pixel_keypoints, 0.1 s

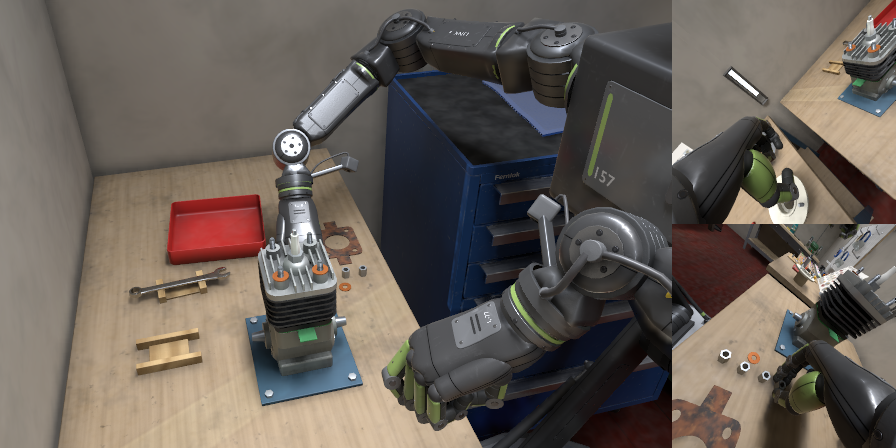R -45 90 1070, 2 87 49, 15 49 -86, 8, tips 15 33 124, 24 55 126, 6 58 125, -10 40 66, -21 39 60. L 102 174 574, 0 82 57, 100 1 -1, 18, tips 17 -23 106, 17 -70 108, 6 -44 74, -10 -40 66, -21 -39 60. Base. Camera 706, 0 -82 -57

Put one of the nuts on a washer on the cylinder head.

R471486500473570497475579503t500501500i500496499m500498500r500500501l500500500 L619634500627772500582771500t500501500i500500500m500500500l500500500 B500500500
